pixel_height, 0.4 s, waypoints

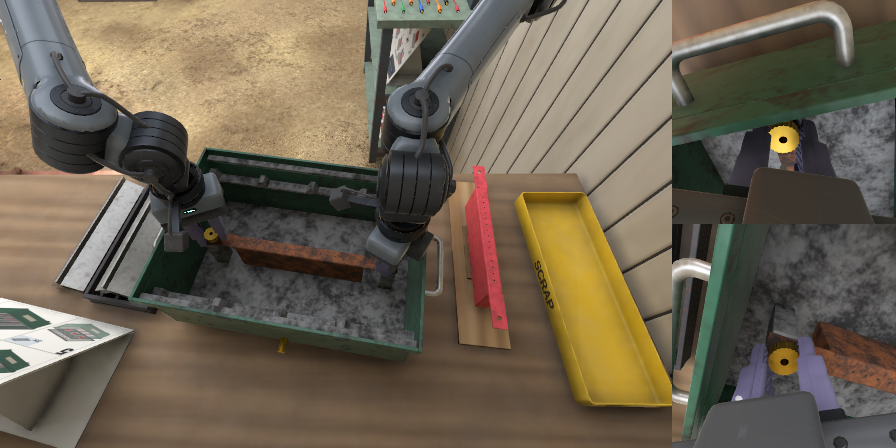R -223 511 288, 0 100 0, 94 0 35, 24. L 82 512 235, 0 100 0, -57 0 -82, 24. Base. Camera 640, -1 86 51, 100 1 0

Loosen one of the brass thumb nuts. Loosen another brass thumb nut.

R210233130500403500510 L388259130500402501510
